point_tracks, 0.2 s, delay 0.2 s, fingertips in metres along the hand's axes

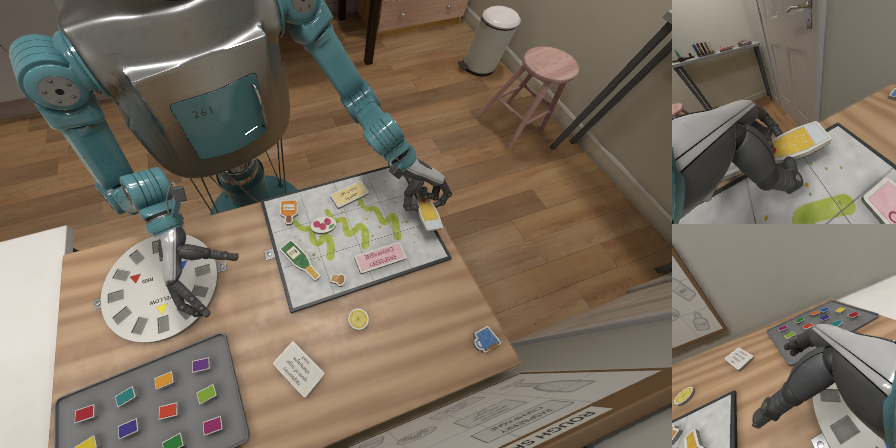R -233 118 592, 76 49 43, -36 87 -35, 96, tips 15 -12 123, 21 106 124, 4 106 125. L 221 -34 738, 8 84 53, -98 16 -12, 22, tips 16 -21 106, 17 -72 108, 6 -44 66. Base. Camera 676, 2 -46 -89
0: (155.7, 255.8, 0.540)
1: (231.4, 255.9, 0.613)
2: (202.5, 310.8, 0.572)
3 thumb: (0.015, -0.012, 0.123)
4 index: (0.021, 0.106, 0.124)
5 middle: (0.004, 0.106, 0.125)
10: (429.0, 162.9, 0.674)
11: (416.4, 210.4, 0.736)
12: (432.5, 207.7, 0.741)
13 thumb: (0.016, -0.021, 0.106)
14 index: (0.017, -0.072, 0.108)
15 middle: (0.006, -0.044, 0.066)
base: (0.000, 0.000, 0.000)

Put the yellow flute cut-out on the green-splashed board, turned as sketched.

0: (155.7, 255.9, 0.541)
1: (231.4, 256.0, 0.613)
2: (202.4, 310.9, 0.572)
10: (405.9, 173.9, 0.689)
11: (399.8, 219.7, 0.750)
12: (413.9, 215.2, 0.758)
13 thumb: (0.016, -0.022, 0.105)
14 index: (0.017, -0.069, 0.107)
15 middle: (0.006, -0.044, 0.064)
